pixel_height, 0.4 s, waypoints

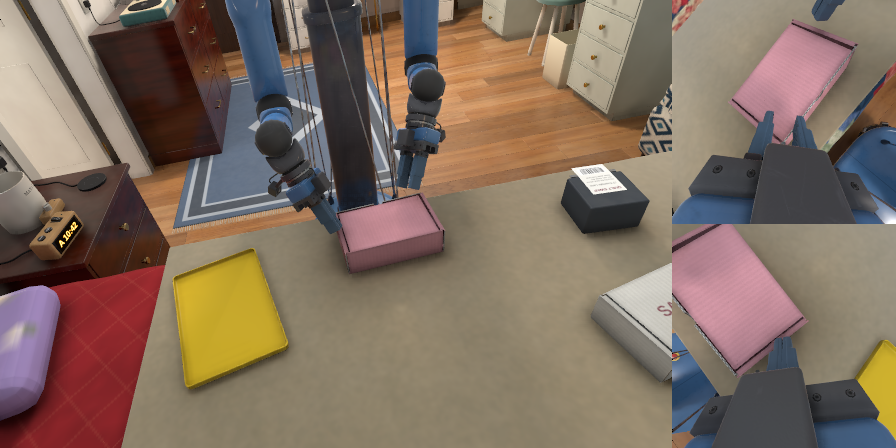R -91 607 673, 43 83 -35, -31 -23 -92, 0. L 85 595 779, -29 73 -61, -61 35 71, 30. Base. Camera 716, -9 66 74, 99 14 0

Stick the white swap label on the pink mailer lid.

R338216130505555487523 L453169138509454521500 B500500500
